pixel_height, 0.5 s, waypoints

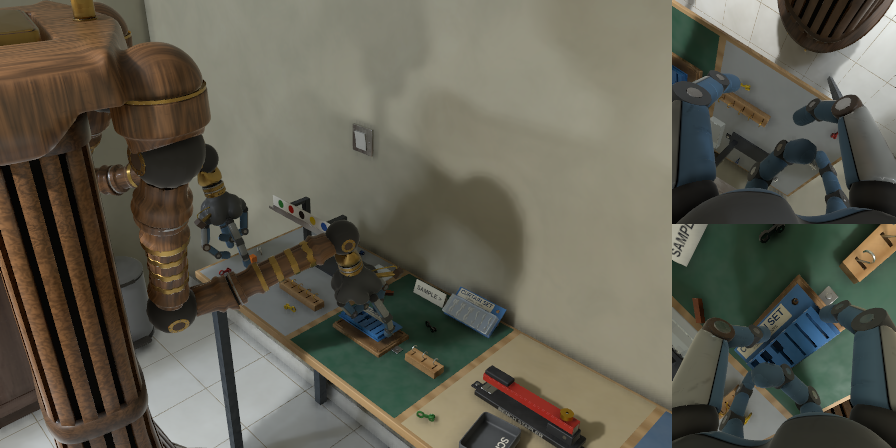R 61 1000 1330, 21 96 18, -72 28 -63, 0, tips 0 -39 177, 78 0 180, 0 -26 113, -77 0 180. L -293 906 1516, 25 96 -10, -88 19 -43, 0, tips 0 30 167, 90 0 179, 0 26 113, -90 0 179. Base. Camera 1059, -1 48 88, 100 2 0

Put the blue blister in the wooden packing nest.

R365322039500499499501t500501499i491500500m500500500r508500500 L237251153500500500501t500500501i501500500m500500502r499500500 B500500500
